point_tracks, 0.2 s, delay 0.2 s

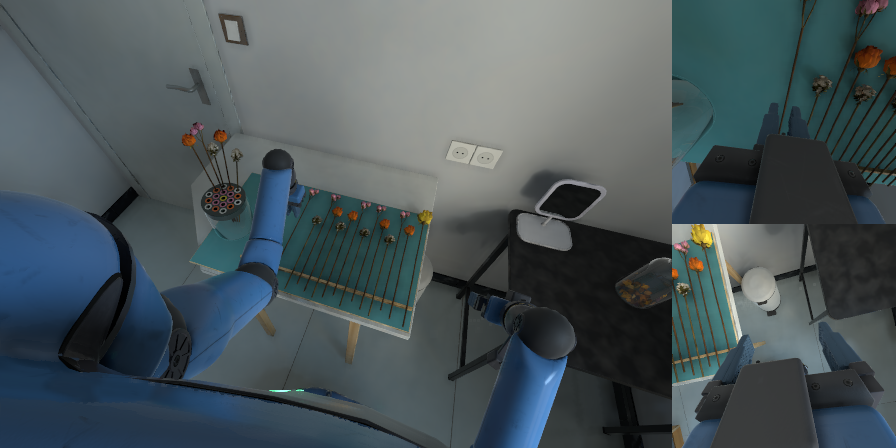R 364 188 672, 20 10 97, 93 30 -22, 94. L -137 -41 946, 4 50 86, 95 24 -18, 18. Base. Head 22 54. Camera 833, 0 -59 -81
0: (516.2, 317.1, 0.555)
1: (469.6, 296.9, 0.685)
2: (522.2, 315.3, 0.659)
10: (285.0, 187.5, 0.842)
11: (297.5, 211.6, 0.942)
12: (286.5, 208.9, 0.949)
base: (0.000, 0.000, 0.000)
head: (0.383, 0.943)

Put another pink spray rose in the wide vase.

0: (516.2, 317.1, 0.555)
1: (469.6, 296.9, 0.684)
2: (522.2, 315.4, 0.659)
10: (290.9, 192.1, 0.879)
11: (300.9, 218.0, 0.972)
12: (290.3, 215.3, 0.979)
